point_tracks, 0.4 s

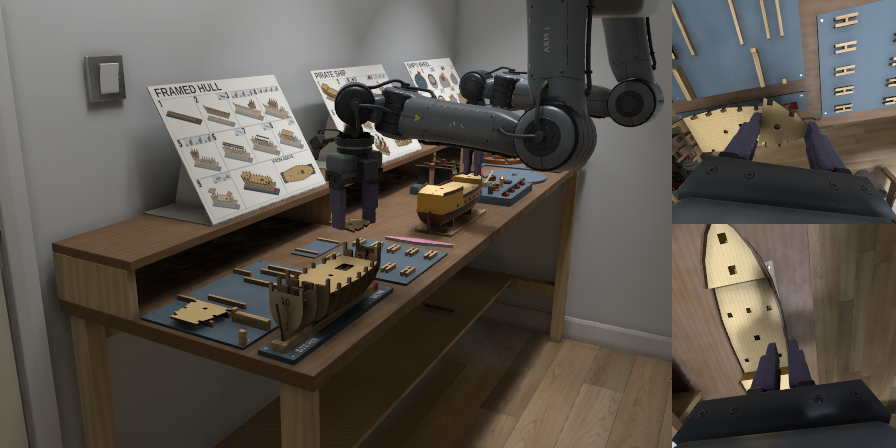R 342 -135 1643, 0 96 28, 86 14 -49, 16. L 33 -9 1194, 0 96 28, 79 -17 59, 61. Base. Camera 1277, -1 -96 -28
0: (474.1, 121.0, 1.609)
1: (464.6, 168.4, 1.651)
2: (478.4, 169.8, 1.634)
10: (353.5, 152.7, 1.161)
11: (369.8, 214.3, 1.218)
12: (335.6, 221.8, 1.170)
base: (0.000, 0.000, 0.000)

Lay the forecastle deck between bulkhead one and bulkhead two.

0: (474.1, 121.0, 1.609)
1: (464.5, 168.4, 1.651)
2: (478.4, 169.8, 1.634)
10: (363.0, 155.6, 1.157)
11: (372.8, 216.8, 1.218)
12: (351.6, 225.5, 1.162)
